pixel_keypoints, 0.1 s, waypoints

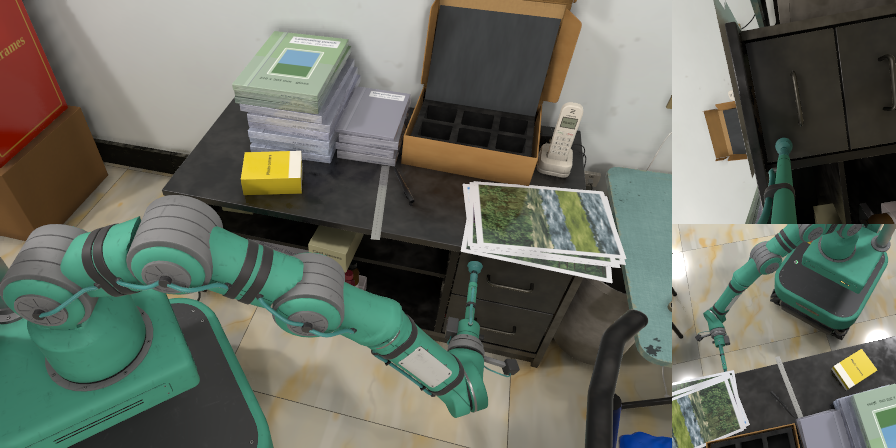R 312 94 1159, 26 -68 68, 1 71 71, 0. Camera 994, -1 -71 -71

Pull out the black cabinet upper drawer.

R632614510639549510637557509
